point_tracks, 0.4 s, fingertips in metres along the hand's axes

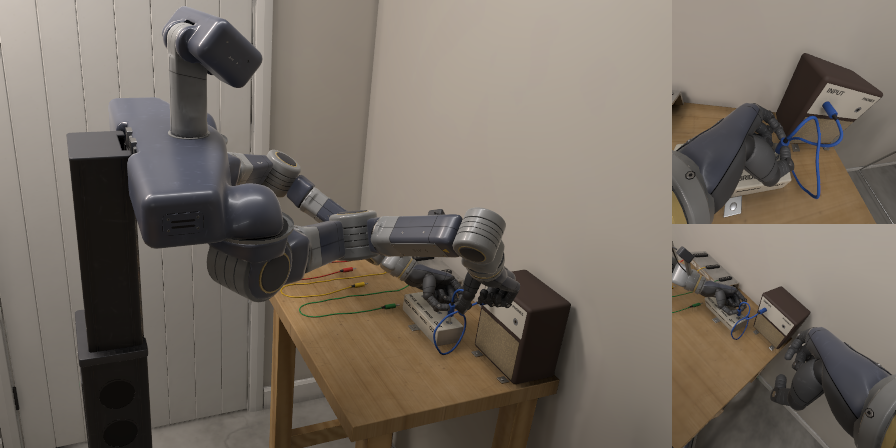R 251 153 1199, -21 82 54, 74 -23 63, 15, tips 18 26 106, 17 68 108, 6 44 74, -10 40 66, -21 39 60. L 271 202 1519, 35 82 -45, -89 13 -44, 3, tips 17 -34 106, 19 -59 108, 7 -46 62, -11 -43 55, -22 -42 50. Base. Camera 867, 7 -91 -41
0: (495.0, 254.9, 1.135)
1: (466.8, 309.9, 1.188)
2: (478.4, 304.0, 1.210)
3 thumb: (0.018, 0.026, 0.106)
4 index: (0.017, 0.068, 0.108)
5 middle: (0.006, 0.044, 0.074)
6 ring: (-0.010, 0.040, 0.066)
7 little: (-0.021, 0.039, 0.060)
10: (430.9, 266.2, 1.573)
11: (448.2, 311.3, 1.513)
12: (456.5, 309.4, 1.524)
13 thumb: (0.017, -0.034, 0.106)
14 index: (0.019, -0.059, 0.108)
15 middle: (0.007, -0.046, 0.062)
16 ring: (-0.011, -0.043, 0.055)
17 little: (-0.022, -0.042, 0.050)
base: (0.000, 0.000, 0.000)

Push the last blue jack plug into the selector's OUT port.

0: (495.0, 254.9, 1.135)
1: (466.8, 309.9, 1.188)
2: (478.5, 304.0, 1.210)
3 thumb: (0.017, 0.026, 0.106)
4 index: (0.017, 0.068, 0.107)
10: (430.2, 269.1, 1.577)
11: (448.1, 314.2, 1.518)
12: (455.1, 312.5, 1.526)
13 thumb: (0.019, -0.048, 0.099)
14 index: (0.022, -0.044, 0.098)
16 ring: (-0.011, -0.043, 0.056)
17 little: (-0.021, -0.041, 0.051)
